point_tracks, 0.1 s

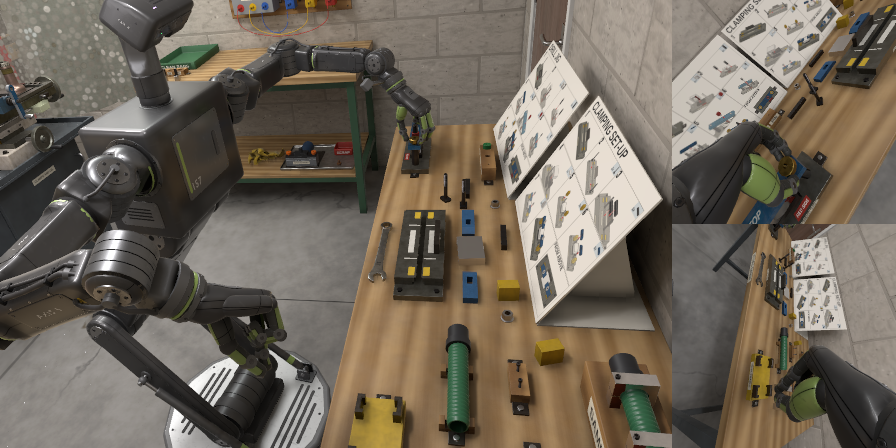R -91 178 671, 37 90 23, 69 -43 59, 0, tips 14 37 123, 19 48 125, 6 44 68, -10 41 60, -22 40 55. L 214 -235 1433, 10 83 55, -82 -24 52, 29, tips 18 -25 123, 23 -69 125, 6 -69 125, -10 -41 59, -22 -41 54. Base. Camera 703, -12 -83 -54
0: (224.3, 279.9, 0.644)
1: (257.6, 366.6, 0.665)
2: (269.5, 357.5, 0.677)
3: (0.014, 0.037, 0.123)
4: (0.019, 0.048, 0.125)
5: (0.006, 0.044, 0.068)
6: (-0.010, 0.041, 0.060)
7: (-0.022, 0.040, 0.055)
10: (412.1, 94.6, 1.368)
11: (405.1, 135.6, 1.446)
12: (421.1, 138.4, 1.421)
13: (0.018, -0.025, 0.123)
14: (0.023, -0.069, 0.125)
15: (0.006, -0.069, 0.125)
16: (-0.010, -0.041, 0.059)
17: (-0.022, -0.041, 0.054)
base: (0.000, 0.000, 0.000)

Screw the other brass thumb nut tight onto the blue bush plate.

0: (224.6, 279.9, 0.644)
1: (257.8, 366.6, 0.665)
2: (269.8, 357.5, 0.677)
3: (0.015, 0.040, 0.122)
4: (0.018, 0.050, 0.125)
6: (-0.010, 0.042, 0.061)
7: (-0.021, 0.040, 0.055)
10: (411.9, 94.4, 1.368)
11: (403.6, 136.8, 1.440)
12: (422.8, 136.9, 1.426)
13: (0.016, -0.024, 0.124)
14: (0.023, -0.070, 0.125)
15: (0.006, -0.071, 0.125)
16: (-0.010, -0.039, 0.063)
17: (-0.021, -0.040, 0.058)
